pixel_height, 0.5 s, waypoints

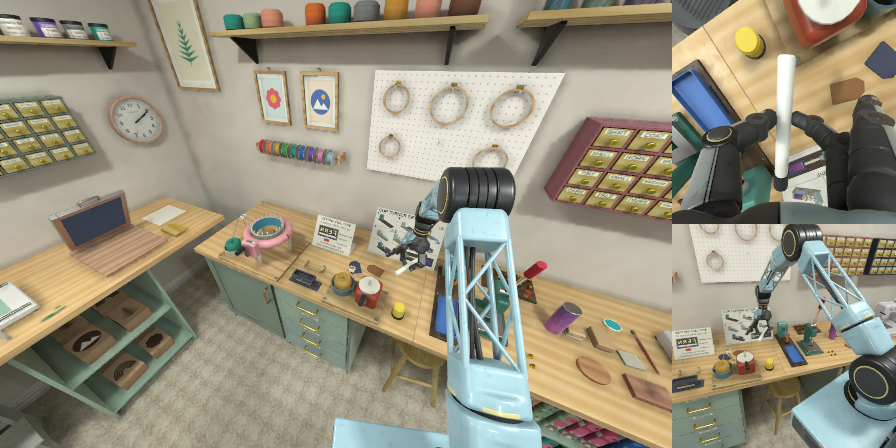R 341 774 737, -11 99 -9, -57 1 82, 14, tips 0 -20 175, 30 103 173, 0 18 177, -30 95 176. Base. Camera 966, 0 59 81, 100 0 0

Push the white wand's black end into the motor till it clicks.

R453282156498445502486t500526488i500505497m500461478r500500500 B500500500
